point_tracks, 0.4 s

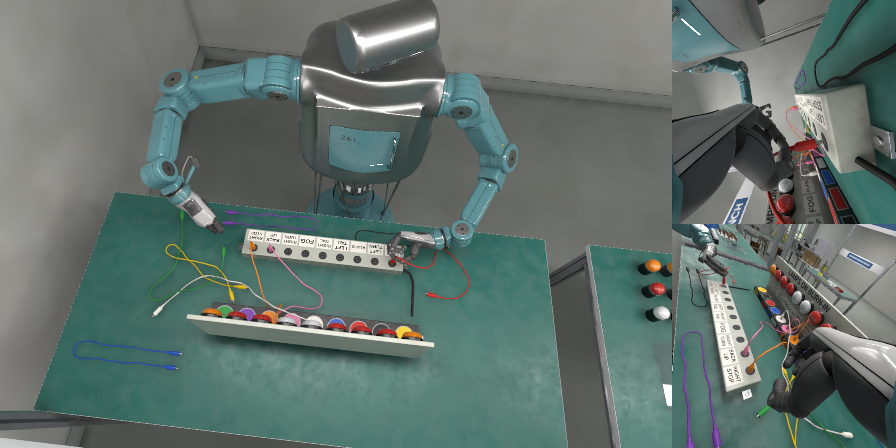R -343 -6 1204, 18 27 94, 57 76 -33, 9, tips 18 30 106, 18 65 108, 7 44 74. L 172 111 1275, -63 77 10, 77 64 1, 0, tips 17 -40 106, 20 -49 107, 6 -45 63. Base. Camera 1293, 3 -41 -91
0: (196.5, 208.2, 1.091)
1: (214.7, 217.1, 1.209)
2: (219.5, 224.8, 1.199)
3: (0.018, 0.030, 0.106)
4: (0.018, 0.065, 0.108)
5: (0.007, 0.044, 0.074)
10: (416.2, 229.3, 1.263)
11: (393.3, 261.2, 1.275)
12: (388.3, 257.0, 1.274)
13: (0.017, -0.040, 0.106)
14: (0.020, -0.049, 0.107)
15: (0.006, -0.045, 0.063)
base: (0.000, 0.000, 0.000)

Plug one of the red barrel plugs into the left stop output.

0: (196.4, 208.2, 1.091)
1: (214.6, 217.1, 1.209)
2: (219.4, 224.8, 1.200)
3: (0.018, 0.029, 0.106)
4: (0.017, 0.065, 0.107)
5: (0.007, 0.044, 0.073)
10: (415.6, 230.6, 1.271)
11: (392.8, 262.2, 1.284)
12: (387.9, 258.1, 1.283)
13: (0.019, -0.053, 0.099)
14: (0.022, -0.038, 0.099)
